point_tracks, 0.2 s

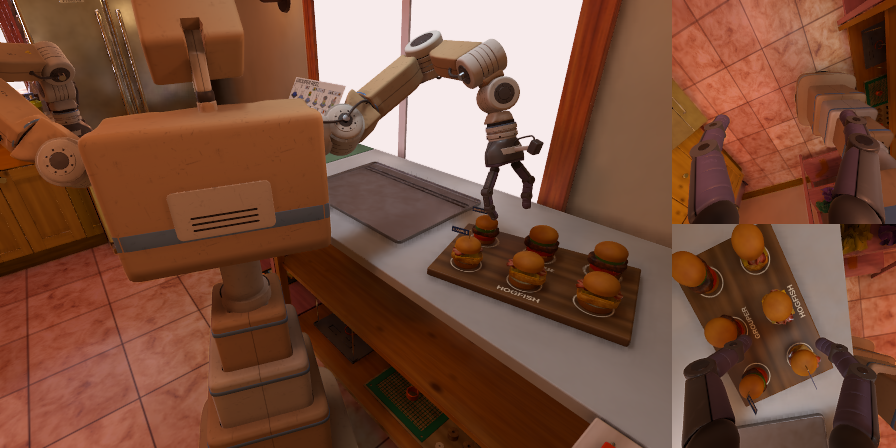R 375 -35 819, 20 96 18, -91 25 -34, 75, tips 0 -46 146, 0 46 147. L -686 -136 1063, 5 87 48, 97 -17 20, 126, tips 0 75 146, 0 -74 147. Base. Camera 572, -5 -87 -49
0: (502.8, 151.0, 0.797)
1: (525.6, 201.7, 0.835)
2: (492.3, 212.1, 0.803)
3: (0.000, -0.046, 0.146)
4: (0.000, 0.046, 0.147)
10: (72.5, 131.7, 1.005)
11: (117.3, 170.6, 1.077)
12: (60.0, 178.0, 1.048)
13: (0.000, 0.075, 0.146)
14: (0.000, -0.074, 0.147)
base: (0.000, 0.000, 0.000)

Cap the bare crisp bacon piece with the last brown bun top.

0: (500.0, 148.3, 0.800)
1: (522.3, 199.1, 0.839)
2: (489.0, 209.1, 0.806)
4: (0.000, 0.046, 0.146)
10: (72.4, 131.6, 1.004)
11: (117.3, 170.6, 1.077)
12: (60.0, 178.0, 1.048)
